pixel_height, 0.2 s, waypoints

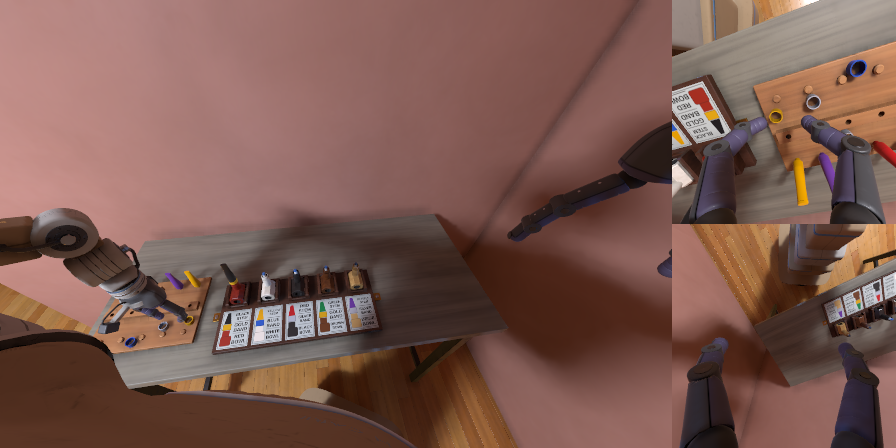R 297 203 163, 0 100 0, -94 0 34, 126, tips 0 -74 146, 0 74 147. L -425 573 235, 1 100 -1, -99 1 12, 40, tips 0 28 146, 0 -28 147. Base. Head 20 45. Camera 651, 0 71 70, 100 0 0

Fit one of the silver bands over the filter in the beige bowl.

R592247448500500499500i500500500 L158319060500501499499t500501500i500499499 B500500500
